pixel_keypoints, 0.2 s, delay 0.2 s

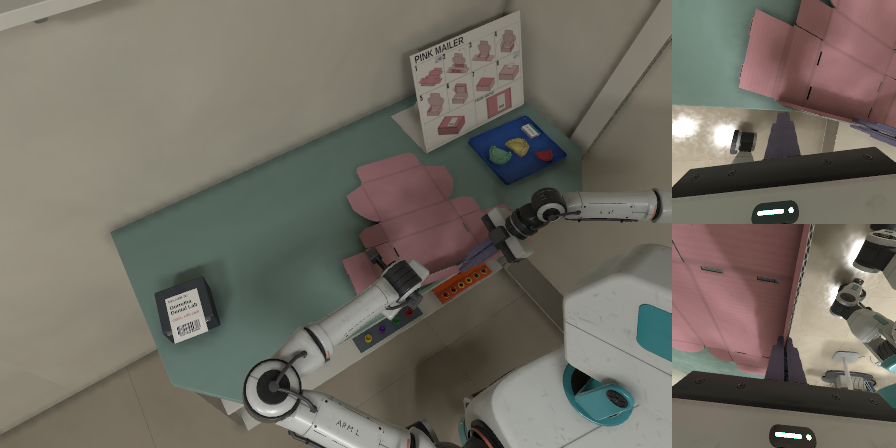R 328 107 1122, -54 57 62, 37 82 -44, 3. L 161 179 1056, 16 29 95, 65 -75 12, 0. Base. Camera 1902, 0 -53 -85

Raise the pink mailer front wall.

R660521506624558501626565503 L565599518570606515564616515 B500500500
